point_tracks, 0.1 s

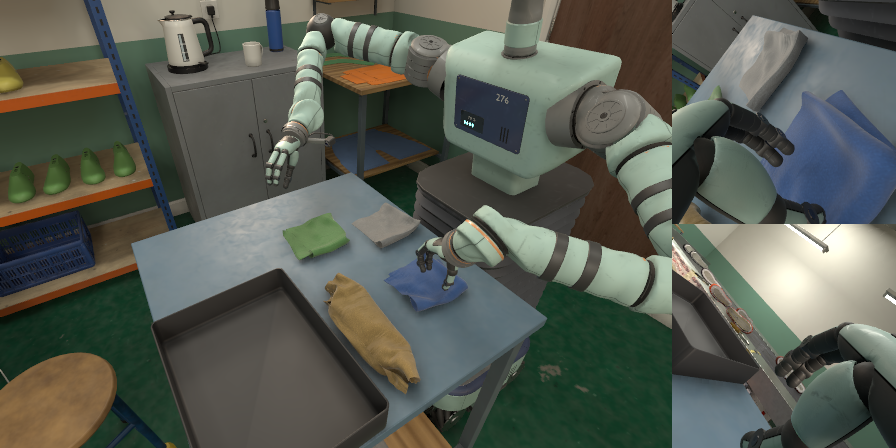R -125 -94 844, -20 98 5, -28 -1 -96, 50, tips 13 8 105, 18 70 105, 4 71 105. L 197 101 739, 1 79 61, 43 54 -72, 44, tips 13 -11 105, 18 -68 106, 3 -68 105. Base. Camera 576, -1 -80 -60
0: (289.7, 128.7, 0.838)
1: (285.6, 183.2, 0.878)
2: (272.5, 179.6, 0.811)
3: (0.013, 0.008, 0.105)
4: (0.018, 0.070, 0.105)
5: (0.004, 0.071, 0.105)
10: (445.4, 226.3, 0.666)
11: (445.5, 285.1, 0.716)
12: (425.2, 264.2, 0.762)
13: (0.013, -0.011, 0.105)
14: (0.018, -0.068, 0.106)
15: (0.003, -0.068, 0.105)
base: (0.000, 0.000, 0.000)

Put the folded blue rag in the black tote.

0: (289.7, 128.6, 0.838)
1: (285.7, 183.1, 0.878)
2: (272.6, 179.6, 0.811)
5: (0.004, 0.070, 0.105)
10: (444.8, 228.6, 0.670)
11: (445.1, 287.0, 0.719)
12: (424.8, 266.1, 0.766)
13: (0.013, -0.010, 0.105)
15: (0.003, -0.068, 0.106)
